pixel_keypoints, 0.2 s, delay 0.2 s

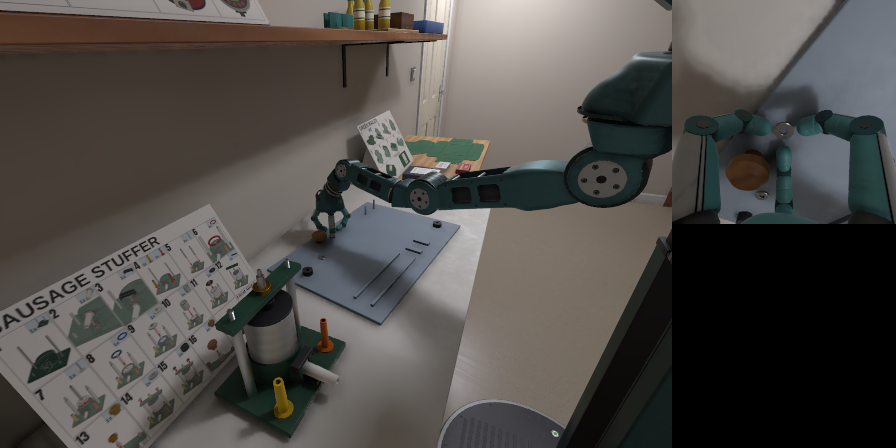R -14 31 1104, 5 88 47, 90 17 -41, 33, tips 0 -25 136, 21 12 136, -22 12 136. Base. Camera 1414, -5 -88 -47

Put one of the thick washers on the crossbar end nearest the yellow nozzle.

R493466502487512504503517500t500501501i500500501m501499501 B500500500
